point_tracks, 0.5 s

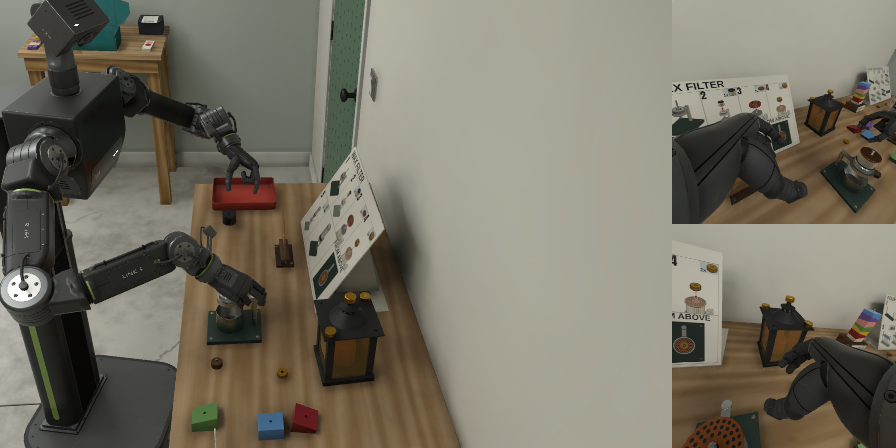R -195 160 1414, 19 54 82, 90 25 -37, 44, tips 13 14 104, 20 71 105, 5 71 105, -8 34 55, -18 33 49. L -240 -91 1617, -11 98 -19, -99 -10 3, 37, tips 12 -5 105, 13 -73 106, 6 -37 62, -8 -33 55, -18 -32 50. Base. Camera 1096, 7 -83 -56
0: (230.6, 268.9, 1.315)
1: (236.1, 290.2, 1.426)
2: (260.3, 298.5, 1.402)
3: (0.013, 0.014, 0.104)
4: (0.020, 0.071, 0.105)
5: (0.005, 0.071, 0.105)
6: (-0.008, 0.034, 0.055)
7: (-0.018, 0.033, 0.049)
10: (247.6, 142.9, 1.640)
11: (230.3, 186.3, 1.618)
12: (252.4, 188.6, 1.616)
13: (0.012, -0.005, 0.105)
14: (0.013, -0.073, 0.106)
15: (0.006, -0.037, 0.062)
16: (-0.008, -0.033, 0.055)
17: (-0.018, -0.032, 0.050)
base: (0.000, 0.000, 0.000)

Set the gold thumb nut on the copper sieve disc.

0: (259.4, 295.7, 1.333)
1: (251.2, 327.9, 1.421)
2: (278.1, 331.7, 1.412)
3: (0.013, 0.012, 0.104)
4: (0.020, 0.067, 0.105)
5: (0.005, 0.067, 0.105)
6: (-0.008, 0.035, 0.056)
7: (-0.018, 0.032, 0.050)
10: (247.5, 142.9, 1.640)
11: (230.2, 186.3, 1.618)
12: (252.4, 188.5, 1.616)
14: (0.013, -0.074, 0.106)
17: (-0.017, -0.032, 0.050)
